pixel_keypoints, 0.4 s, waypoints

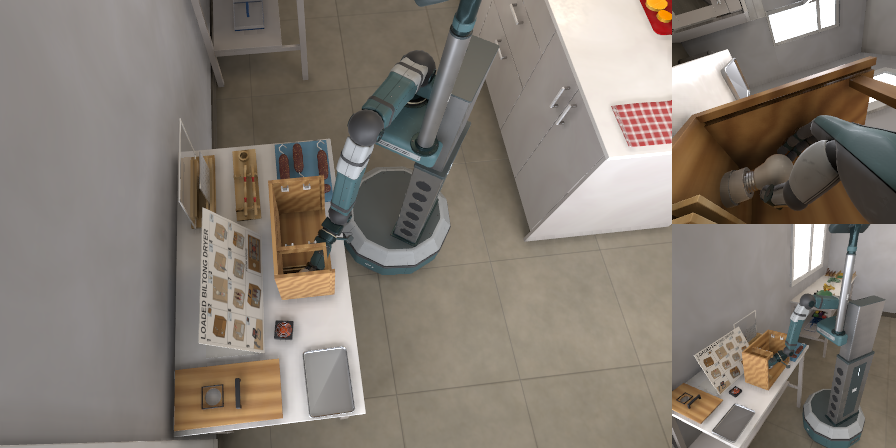R -101 171 1626, -57 62 53, -8 60 -79, 45, tips 16 16 124, 21 76 125, 4 77 125. Base. Camera 2426, 1 -40 -92

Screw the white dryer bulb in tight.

R496545517468567499470584504t500501500m500499500 B500500500
